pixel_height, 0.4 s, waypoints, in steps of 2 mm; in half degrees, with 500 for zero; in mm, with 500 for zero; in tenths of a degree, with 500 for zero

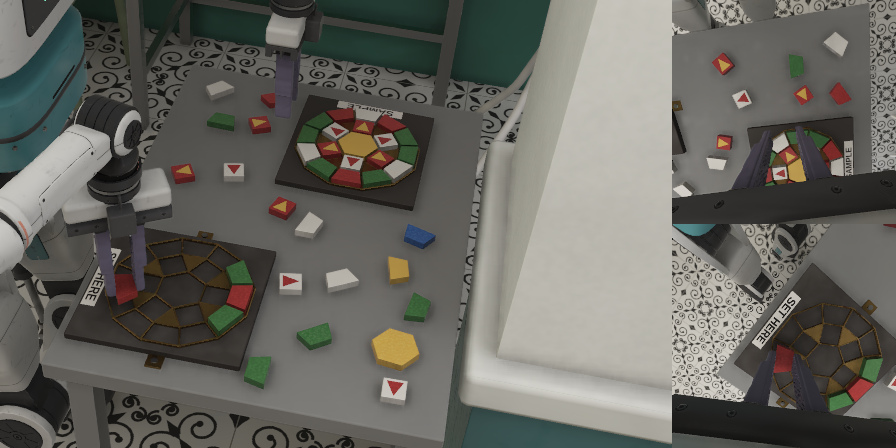R -203 996 946, 1 100 1, 94 -1 35, 26. L -3 946 1301, 0 100 0, 18 0 98, 37. Base. Camera 1896, 5 68 73, 100 -8 0

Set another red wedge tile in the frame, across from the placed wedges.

R119283449500502501491 L285100475500500500500
